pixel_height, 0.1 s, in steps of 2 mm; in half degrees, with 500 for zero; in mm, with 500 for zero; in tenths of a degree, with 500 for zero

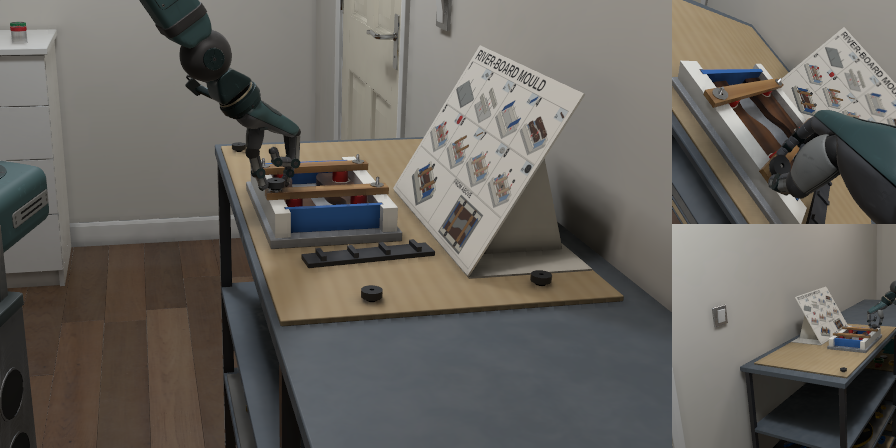R -92 441 1448, 0 100 0, 90 0 44, 13, tips 9 27 124, 17 66 126, 7 44 70. Base. Camera 1405, 1 34 94, 100 -2 0

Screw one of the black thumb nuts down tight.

R274179482500501500506t506496500i499505500m500500500
